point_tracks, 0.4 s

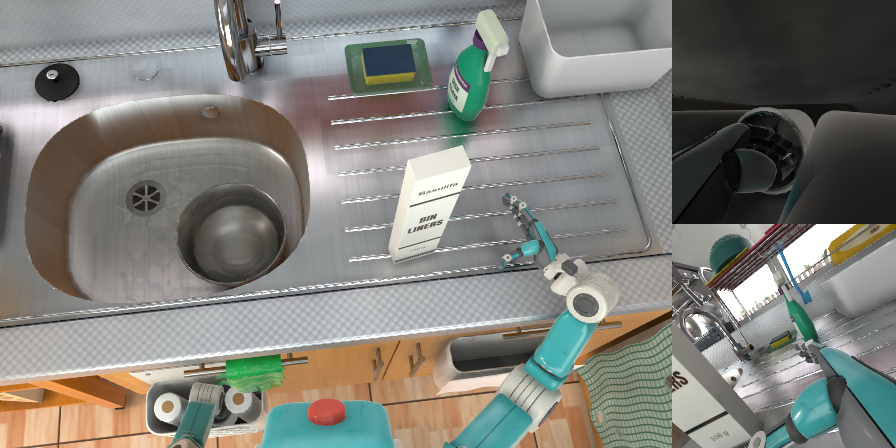R 244 10 925, -98 -14 14, 18 -91 38, 63, tips 10 -25 70, 14 87 70, 2 88 71, -8 88 69, -21 83 54. L -290 407 1390, -54 0 84, -67 -59 -44, 7, tips 11 -34 79, 14 -51 83, 3 -51 83, -8 -51 80, -16 -25 36. Camera 1676, 0 -38 -92
0: (579.8, 241.1, 0.909)
1: (494.9, 255.1, 0.909)
2: (499.5, 204.7, 0.941)
3: (0.010, -0.025, 0.070)
4: (0.014, 0.087, 0.070)
5: (0.002, 0.088, 0.071)
6: (-0.008, 0.088, 0.069)
7: (-0.021, 0.083, 0.054)
10: (227.8, 417.2, 1.289)
11: (202.1, 400.1, 1.384)
12: (211.3, 405.7, 1.395)
13: (0.011, -0.034, 0.079)
14: (0.014, -0.051, 0.083)
15: (0.003, -0.051, 0.083)
16: (-0.008, -0.051, 0.080)
17: (-0.016, -0.025, 0.036)

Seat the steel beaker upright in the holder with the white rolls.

0: (579.9, 241.1, 0.908)
1: (494.9, 255.2, 0.909)
2: (499.6, 204.7, 0.941)
5: (0.003, 0.087, 0.072)
7: (-0.021, 0.084, 0.054)
10: (227.5, 417.0, 1.285)
11: (201.7, 399.9, 1.380)
12: (211.0, 405.6, 1.392)
13: (0.012, -0.033, 0.080)
